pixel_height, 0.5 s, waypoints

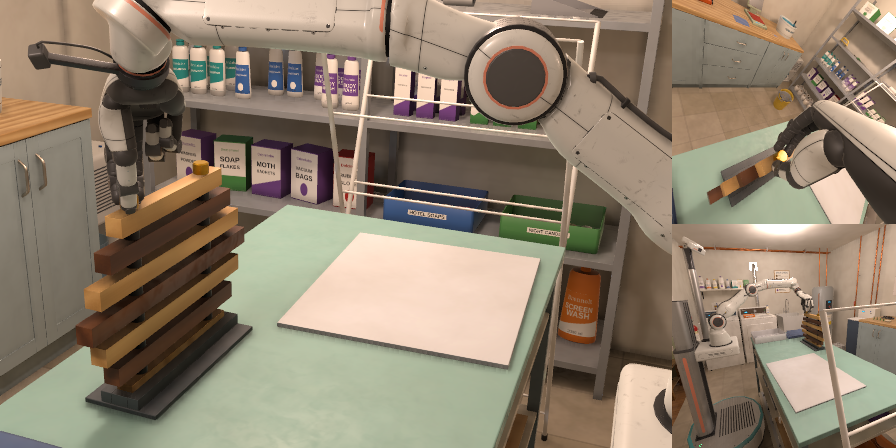R -273 352 1060, -2 100 -1, -26 0 97, 15, tips 21 48 176, 33 84 178, 9 85 177, -14 60 80, -31 60 72. Base. Camera 664, 1 34 94, 100 -2 0

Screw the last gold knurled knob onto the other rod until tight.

R128191314500500499485t501508498i499496499m500497499r500500500l501500500 B500500500
